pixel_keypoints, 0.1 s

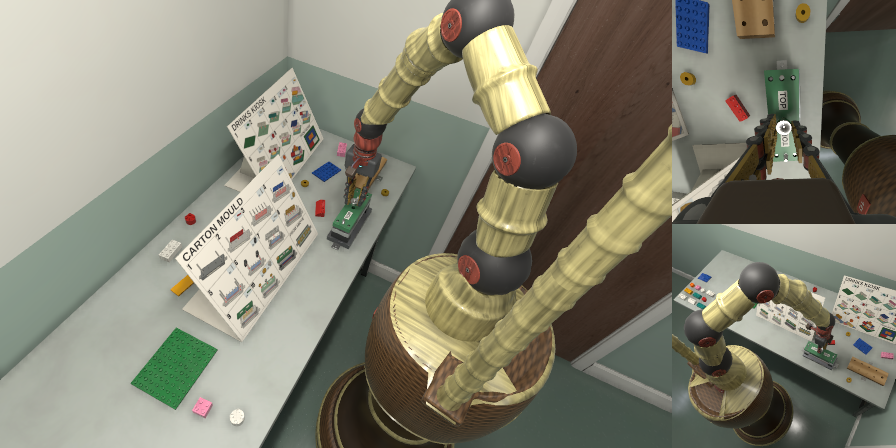R 60 -81 1226, -11 65 75, 89 40 -22, 24. Base. Camera 993, 11 -65 -75

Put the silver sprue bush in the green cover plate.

R524417502516459500521463504 B500500500
